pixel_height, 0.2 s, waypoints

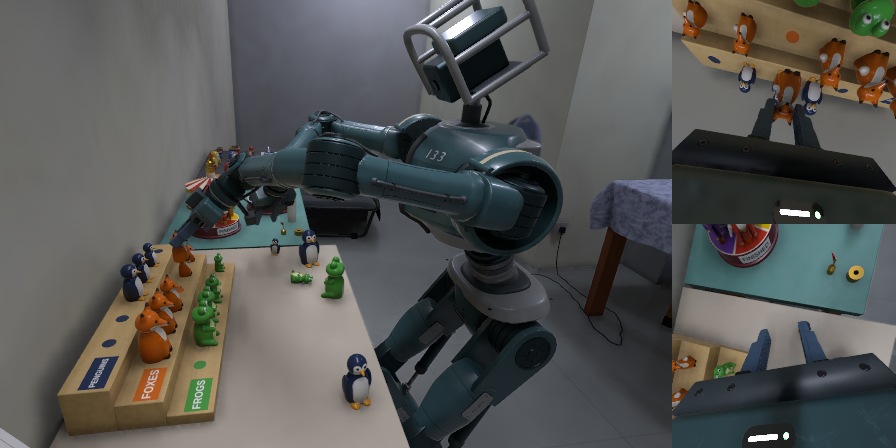R -186 435 1090, -31 83 46, 84 1 54, 40. L -326 375 814, -71 69 -10, 15 1 -99, 26. Base. Camera 558, 1 38 93, 100 -3 0

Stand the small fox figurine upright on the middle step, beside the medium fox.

R272224093502511499500 L175252147499500507490 B500500500
